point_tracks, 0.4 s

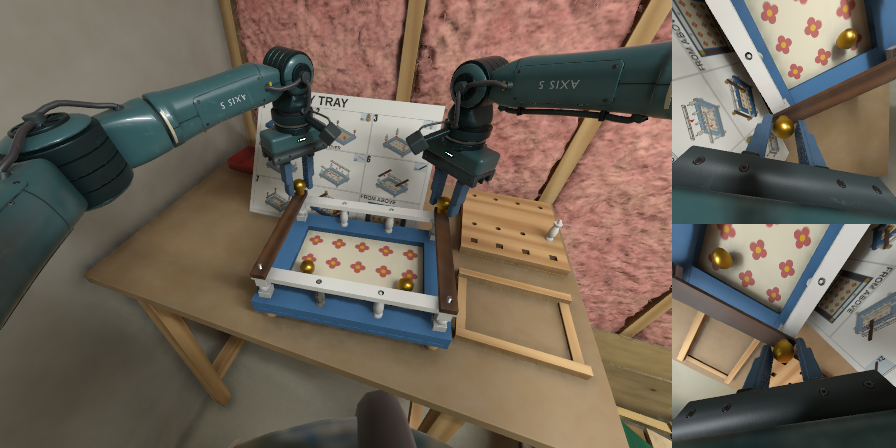R 200 -38 545, 0 75 66, -51 -57 65, 33. L -74 -77 590, 0 75 66, -79 40 -46, 33. Base. Head 7 41. Camera 482, 0 -75 -66
0: (461.5, 141.7, 0.467)
1: (454.3, 210.2, 0.528)
2: (433.1, 195.4, 0.563)
10: (292.5, 126.3, 0.510)
11: (286.5, 189.0, 0.578)
12: (308.9, 180.0, 0.602)
base: (0.000, 0.000, 0.000)
head: (0.128, 0.720)

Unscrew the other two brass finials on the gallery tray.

0: (461.3, 141.9, 0.467)
1: (454.2, 206.5, 0.537)
2: (432.7, 198.9, 0.554)
10: (293.1, 126.2, 0.511)
11: (292.7, 189.6, 0.576)
12: (303.8, 179.5, 0.603)
head: (0.130, 0.720)
